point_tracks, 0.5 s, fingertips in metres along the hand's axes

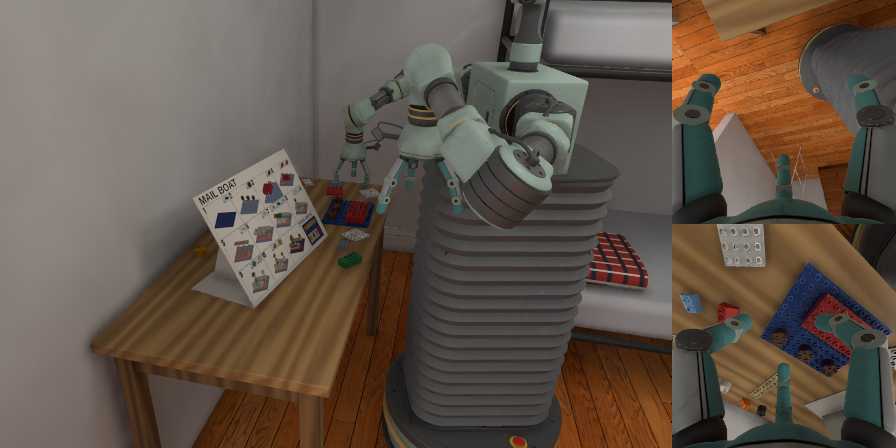R 57 -154 1697, -2 83 55, -14 54 -83, 80, tips 0 -49 147, 41 24 147, -41 24 147. L 155 -49 937, -2 90 44, -2 -44 90, 142, tips 0 82 147, 71 -41 147, -71 -41 147. Base. Camera 714, 2 -90 -44
0: (352.7, 147.5, 1.631)
1: (352.7, 172.5, 1.738)
2: (349.6, 185.9, 1.655)
3 thumb: (0.000, -0.049, 0.147)
4 index: (0.041, 0.024, 0.147)
5 middle: (-0.041, 0.024, 0.147)
10: (421.4, 137.5, 0.884)
11: (408.6, 182.5, 1.010)
12: (423.0, 215.8, 0.865)
13 thumb: (0.000, 0.082, 0.147)
14 index: (0.071, -0.041, 0.147)
15 middle: (-0.071, -0.041, 0.147)
base: (0.000, 0.000, 0.000)

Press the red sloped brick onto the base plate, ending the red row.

0: (337.8, 143.6, 1.694)
1: (336.9, 157.4, 1.822)
2: (336.5, 178.7, 1.755)
3 thumb: (0.000, -0.053, 0.147)
4 index: (0.045, 0.025, 0.147)
5 middle: (-0.046, 0.026, 0.147)
10: (421.3, 137.6, 0.884)
11: (408.5, 182.5, 1.010)
12: (422.9, 215.9, 0.865)
